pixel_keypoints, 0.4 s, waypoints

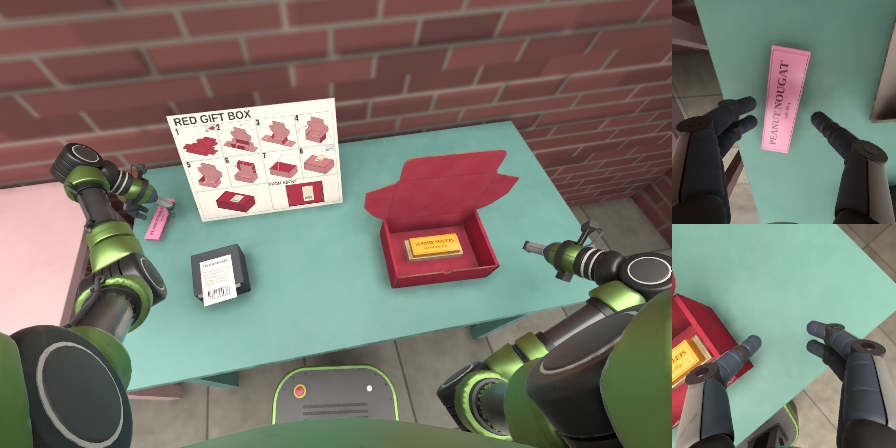R 493 73 733, 21 3 98, 90 38 -21, 50, tips 0 -34 146, 12 33 147, -12 33 146. L -512 -32 892, -6 42 90, 100 3 6, 60, tips 0 39 145, 12 -38 147, -12 -38 146. Base. Camera 796, 0 -50 -86

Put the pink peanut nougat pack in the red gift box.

R734550501690535502724554500t500500500i500500500m500500500 L304453537341490523311486532t500500500i500500500m500500500 B500500500
